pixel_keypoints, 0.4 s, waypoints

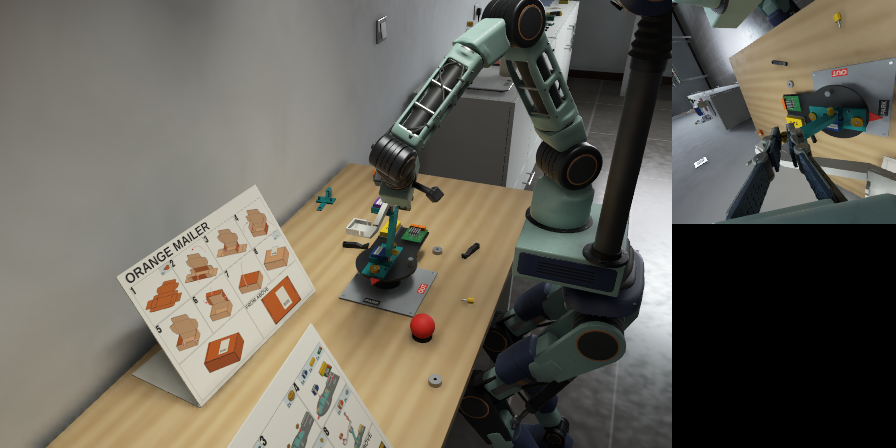R 159 -53 1317, 20 24 95, -25 95 -19, 12. Base. Camera 865, -4 -86 -50

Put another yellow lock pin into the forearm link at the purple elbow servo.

R564442502569459501567471502 B500500500
